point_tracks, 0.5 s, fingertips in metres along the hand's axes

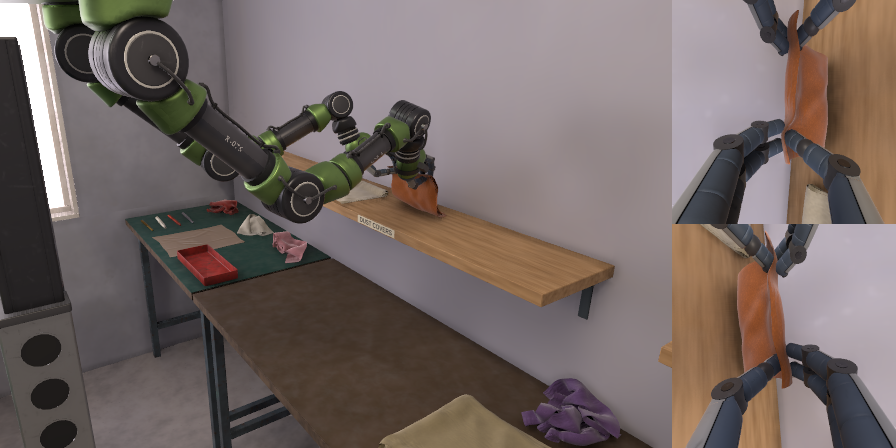R 233 -127 1391, 44 21 88, 44 -90 -1, 0, tips 0 -6 146, 12 10 148, -12 10 148. L 165 -161 1483, 87 42 27, -44 90 0, 0, tips 0 9 146, 12 -8 148, -12 -5 147. Base. Camera 1607, 0 -94 -33
0: (408.8, 160.9, 1.286)
1: (421.3, 178.4, 1.391)
2: (424.7, 171.6, 1.391)
3 thumb: (0.000, -0.006, 0.146)
4 index: (0.012, 0.010, 0.148)
5 middle: (-0.012, 0.010, 0.148)
10: (357.1, 146.3, 1.450)
11: (391.8, 169.1, 1.483)
12: (394.9, 162.7, 1.483)
13 thumb: (0.000, 0.009, 0.146)
14 index: (0.012, -0.008, 0.148)
15 middle: (-0.012, -0.005, 0.147)
base: (0.000, 0.000, 0.000)

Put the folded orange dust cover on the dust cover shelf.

0: (399.2, 172.7, 1.278)
1: (411.9, 190.4, 1.383)
2: (415.4, 183.7, 1.383)
3 thumb: (0.000, 0.020, 0.131)
4 index: (0.012, -0.011, 0.137)
5 middle: (-0.012, -0.010, 0.138)
10: (348.5, 156.9, 1.443)
11: (383.0, 180.7, 1.475)
12: (386.2, 174.4, 1.475)
13 thumb: (0.000, -0.017, 0.132)
14 index: (0.012, 0.013, 0.137)
15 middle: (-0.012, 0.015, 0.137)
